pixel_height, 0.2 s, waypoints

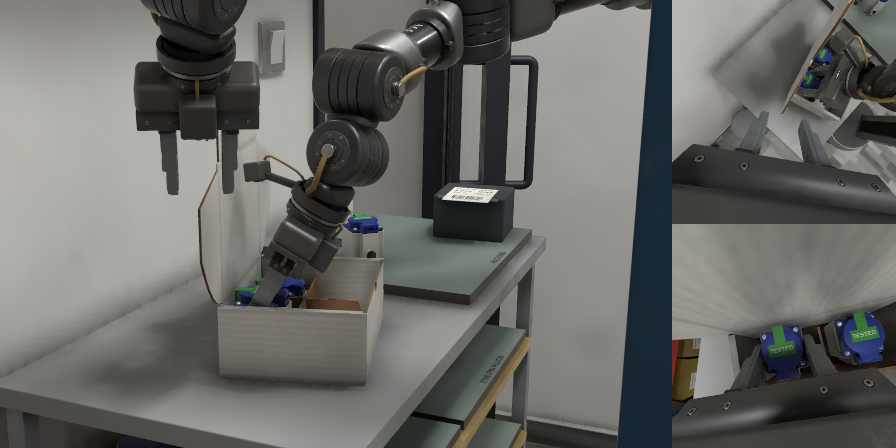R -89 354 1033, -49 87 7, 14 1 99, 53. L -134 178 899, -7 90 43, 99 1 14, 42. Base. Camera 424, 0 24 97, 100 0 0

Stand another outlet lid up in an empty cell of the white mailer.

R259316054500500500494 L200178246 B500500500
